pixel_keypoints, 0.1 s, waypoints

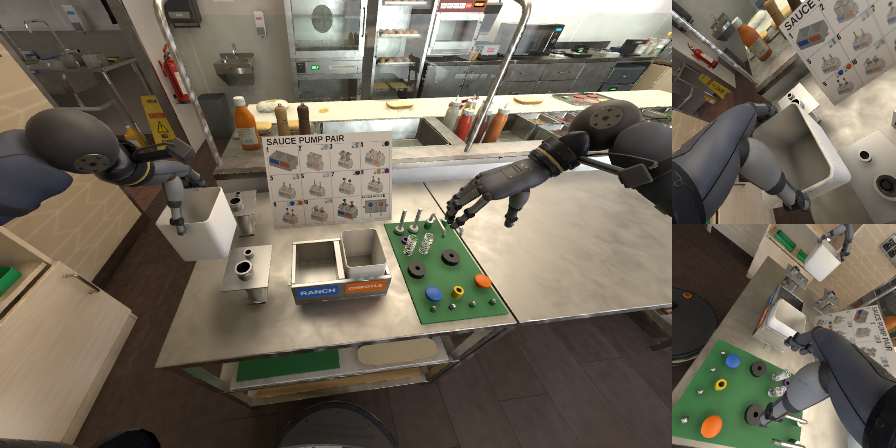R 309 -3 475, 0 71 70, -100 0 0, 96, tips 15 -12 123, 21 106 124, 4 106 125, -13 107 122, -28 104 102. L -305 -34 479, 0 71 71, 10 70 -70, 96, tips 15 19 119, 22 -114 119, 4 -112 122, -12 -112 119, -28 -105 102. Base. Camera 566, 0 -71 -71

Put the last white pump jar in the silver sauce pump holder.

R675423500671496501616496500t500500500i500500500m500500500r500500500l500500500 L352392476371501479385446481t496492502i500510504m501507501r501506502l500500500 B500500500
